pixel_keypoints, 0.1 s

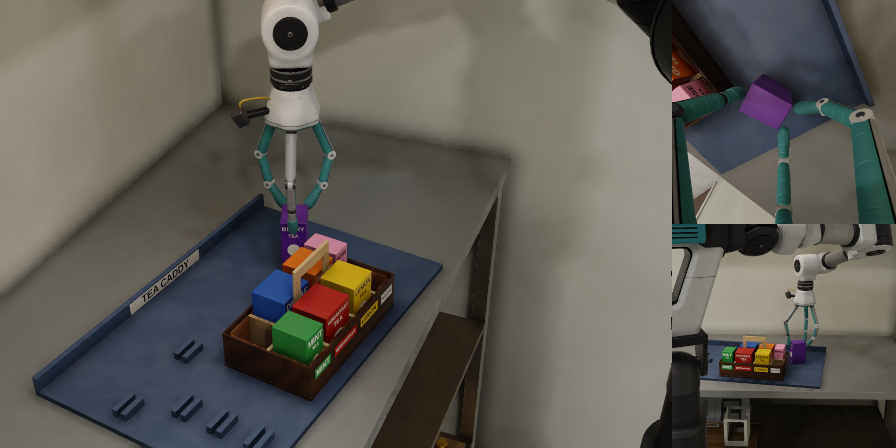R -62 -29 1446, 0 83 55, 3 -55 83, 54, tips 0 -59 200, 18 10 199, -18 10 200. Base. Camera 869, 0 -83 -55

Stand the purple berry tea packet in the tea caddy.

R456366500457487503460453497t500507500i497498500m504498500 B500500500
